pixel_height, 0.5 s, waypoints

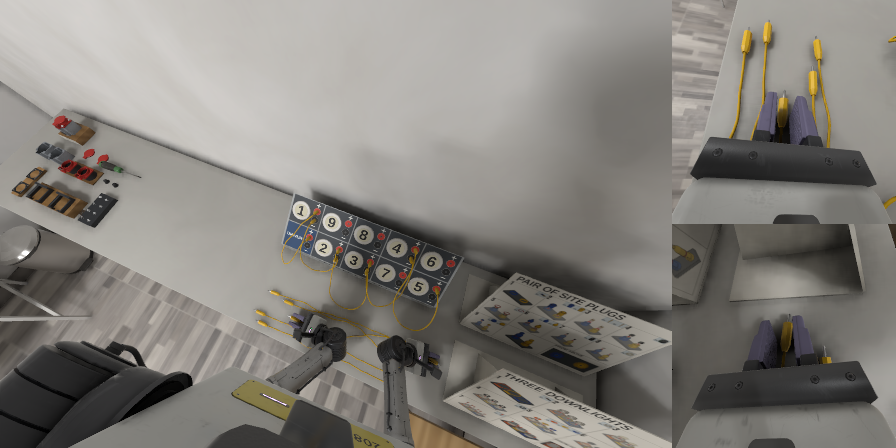R 323 891 -146, 85 47 -23, -26 0 -97, 23. L -141 891 -22, -80 46 38, 43 0 90, 20. Base. Head 20 69. Camera 913, 0 93 36, 100 0 0

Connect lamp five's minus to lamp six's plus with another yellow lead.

R431360024500500500477 L295320024500500499480 B500500500 E501500
